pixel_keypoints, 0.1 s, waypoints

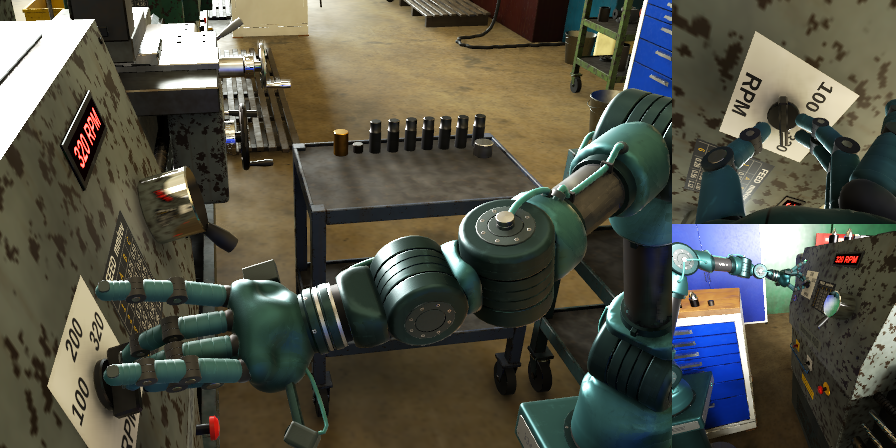R -164 131 585, -96 29 -2, -13 -47 -87, 28, tips 0 -25 144, 35 102 129, 12 21 147, -12 21 147, -35 102 129. Camera 1685, 1 -87 -49

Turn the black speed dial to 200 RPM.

R433664501312732495296714508t500505500i500500500m500495500r500495500l500500500
